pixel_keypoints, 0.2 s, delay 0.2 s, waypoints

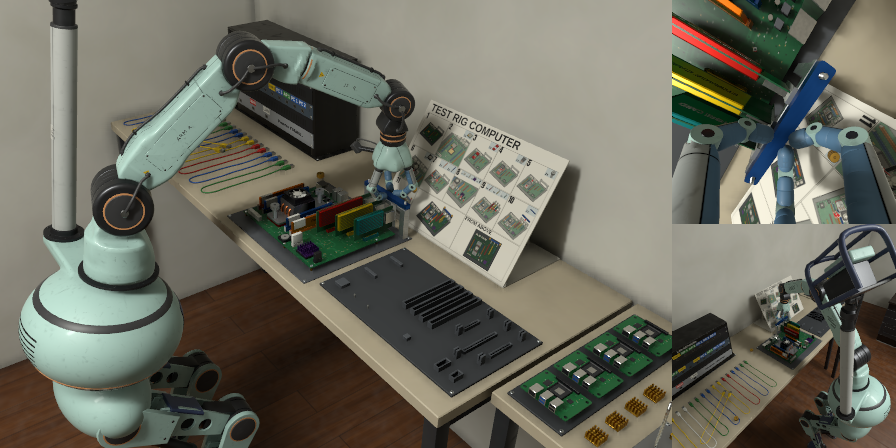R 131 -68 1661, 1 81 58, 80 -36 48, 16, tips 0 -21 132, 11 8 131, -10 8 131. Base. Camera 891, 0 -85 -52

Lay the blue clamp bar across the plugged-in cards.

R555390499546459497561450500t500494500i506503500m493504500 B500500500
